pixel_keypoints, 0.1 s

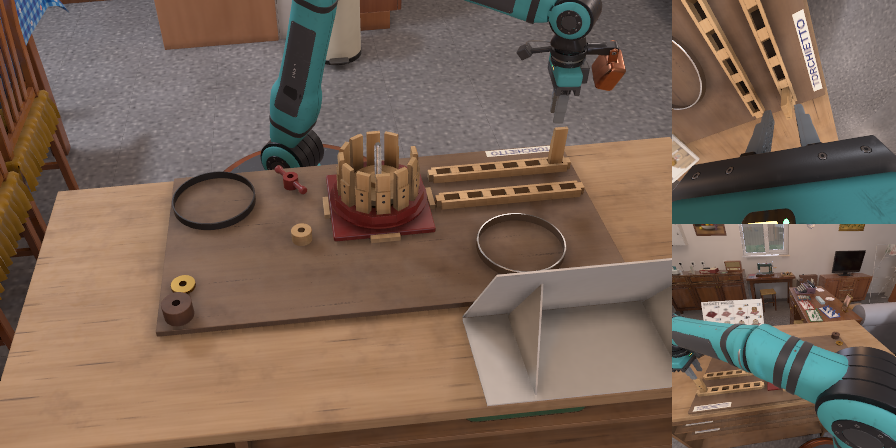R 467 -235 1571, 4 75 66, 6 -66 75, 30. Camera 1049, -4 -75 -66

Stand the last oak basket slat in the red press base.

R733266506727350507721331506
